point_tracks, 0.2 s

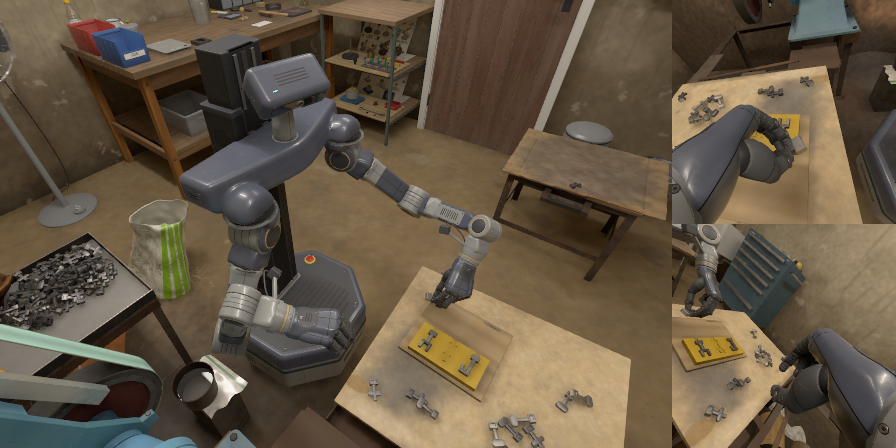R 15 252 780, 48 67 56, 87 -30 -39, 11, tips 15 29 124, 15 65 125, 6 44 74, -10 41 66, -21 39 59. L 291 210 1043, -36 60 71, 22 -69 69, 5, tips 15 -42 122, 22 -62 126, 6 -61 125, -9 -41 59, -21 -38 54. Base. Camera 1424, -2 -74 -67
0: (313.3, 309.5, 0.712)
1: (335.7, 340.5, 0.786)
2: (348.2, 338.0, 0.774)
3: (0.015, 0.029, 0.124)
4: (0.015, 0.065, 0.125)
5: (0.006, 0.044, 0.074)
6: (-0.010, 0.041, 0.066)
7: (-0.021, 0.039, 0.059)
10: (460.6, 274.6, 0.957)
11: (435.4, 291.8, 1.051)
12: (435.1, 298.9, 1.034)
13: (0.015, -0.042, 0.122)
14: (0.022, -0.062, 0.126)
15: (0.006, -0.061, 0.125)
16: (-0.009, -0.041, 0.059)
17: (-0.021, -0.038, 0.054)
base: (0.000, 0.000, 0.000)

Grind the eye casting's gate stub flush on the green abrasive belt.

3: (0.014, 0.028, 0.124)
5: (0.006, 0.043, 0.075)
10: (458.4, 275.3, 0.961)
11: (437.0, 294.1, 1.055)
12: (435.9, 299.5, 1.041)
13: (0.017, -0.056, 0.116)
14: (0.022, -0.056, 0.123)
15: (0.005, -0.054, 0.122)
16: (-0.009, -0.041, 0.058)
17: (-0.021, -0.037, 0.054)
